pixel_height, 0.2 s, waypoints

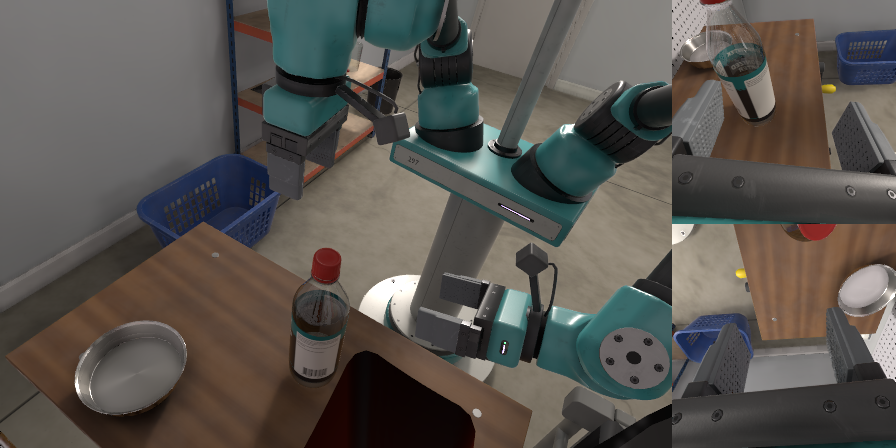R -9 271 406, -1 100 1, -45 0 -89, 66. L 178 414 335, -85 23 47, 52 26 81, 94. Camera 596, 7 65 75, 99 -11 0

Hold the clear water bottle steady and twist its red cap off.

R322208305499530500500 L404331136532471510500
